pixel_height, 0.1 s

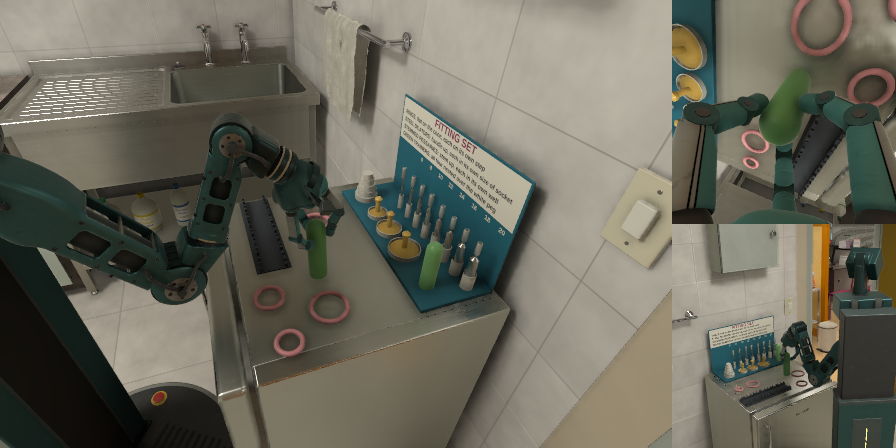R -31 455 560, 24 97 10, -97 24 -6, 34, tips 0 -26 152, 22 12 152, -22 12 153. Base. Camera 588, 1 61 79, 100 -2 0

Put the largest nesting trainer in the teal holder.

R335222159500503501485t500508497i489493495m511494495 B500500500
